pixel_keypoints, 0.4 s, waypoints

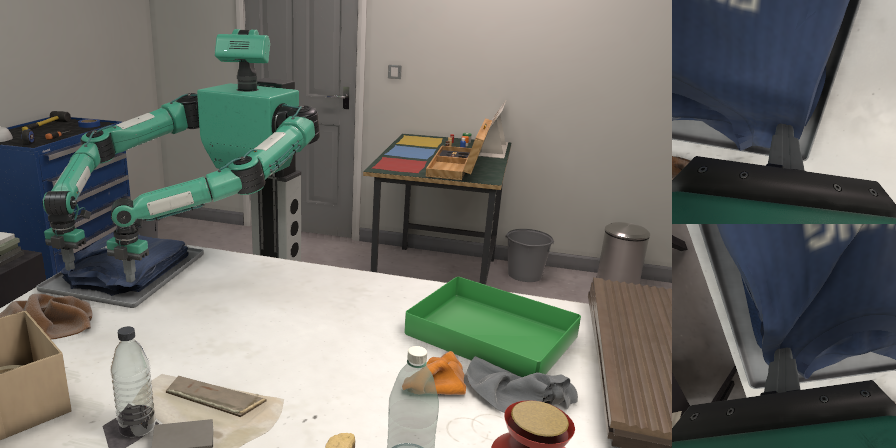R -829 131 1951, 0 93 36, 96 10 -25, 0. L -619 161 1886, -3 93 36, 96 12 -25, 0. Base. Camera 1687, 2 -94 -35

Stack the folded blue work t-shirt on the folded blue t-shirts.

R226509501229562501235563501 L295524498302581498293578499 B500500500
